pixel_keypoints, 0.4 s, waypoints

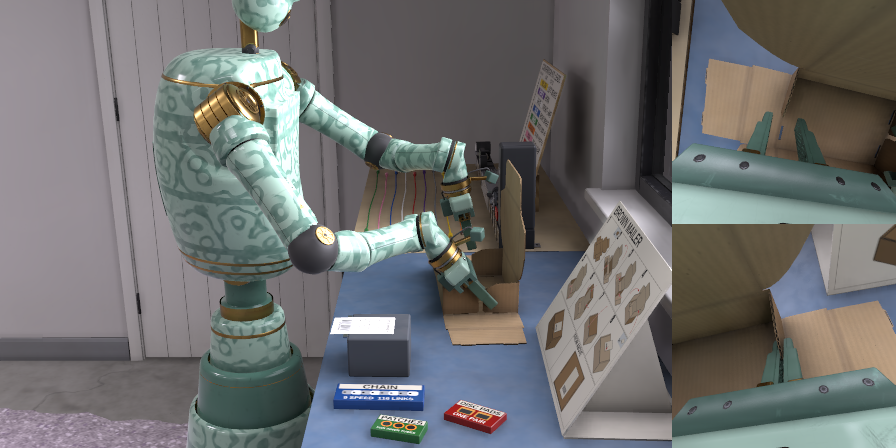R 320 161 1809, 70 69 17, -4 28 -96, 2. L 312 41 2018, 27 93 26, -5 28 -96, 32. Base. Camera 702, -4 -96 -28

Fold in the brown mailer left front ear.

R613557500651613498652616502 L605444510614521510614516501 B500500500
